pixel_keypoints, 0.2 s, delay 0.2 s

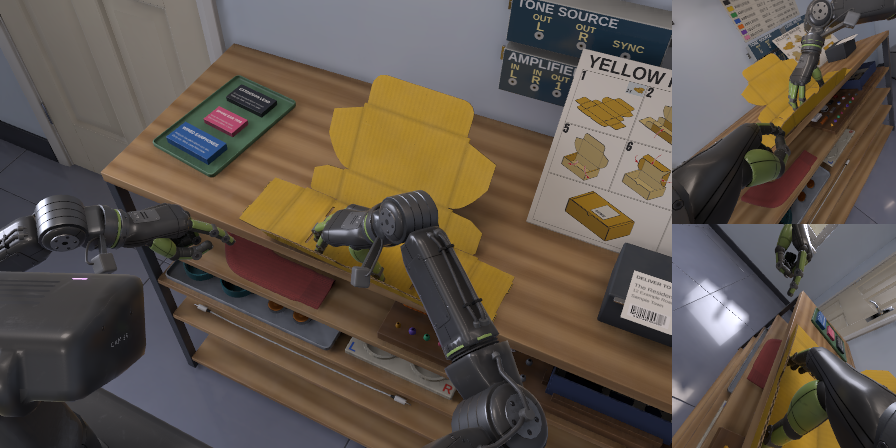R 23 62 1123, 10 52 84, -85 -40 35, 96, tips 17 -10 123, 21 104 125, 4 106 125, -13 107 122, -28 104 102. L -228 58 1101, 36 60 72, -78 62 -12, 0, tips 32 -78 94, 28 -110 121, 5 -40 64, -10 -38 59, -22 -37 54. Base. Camera 1704, -6 -64 -76

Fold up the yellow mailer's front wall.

R489532475528611477468565477t498497499i500501500m500500501r500500500l500500500 L296471507333552497342541498t501500501i500500500m500500501r500500500l500500501 B500500500
